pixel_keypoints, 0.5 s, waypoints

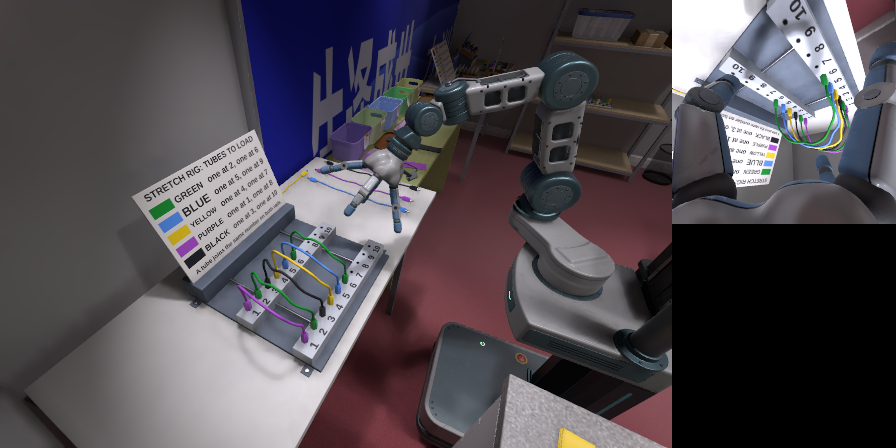R 57 -54 816, -57 74 36, -28 24 -93, 150, tips 0 -84 158, 124 0 138, 0 85 158, -124 0 138. Base. Camera 1515, 1 -75 -66

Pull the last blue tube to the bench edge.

R556414561536458541526475602t500522500i499500500m500480500r500500500 B500500500
